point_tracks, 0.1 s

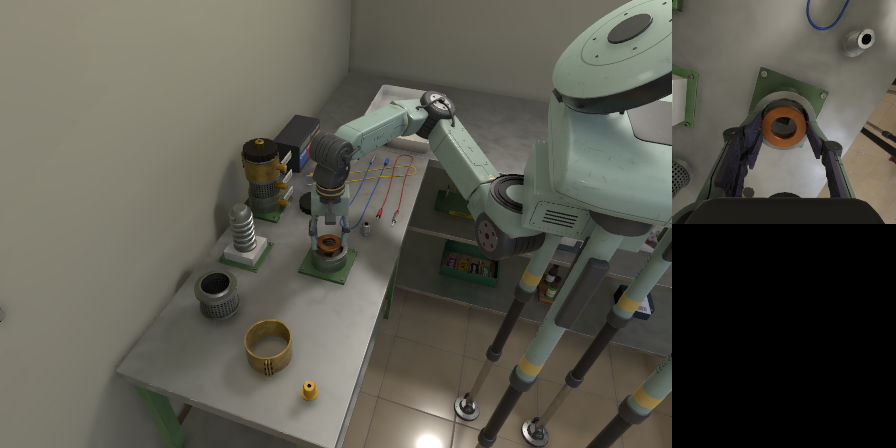R -16 35 1075, -3 75 66, 100 1 3, 56. Base. Camera 822, 3 -75 -66
0: (329.2, 198.5, 0.995)
1: (312.6, 237.4, 1.073)
2: (344.2, 237.6, 1.076)
base: (0.000, 0.000, 0.000)

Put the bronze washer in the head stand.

0: (329.5, 200.3, 0.997)
1: (314.7, 239.0, 1.076)
2: (342.4, 239.2, 1.078)
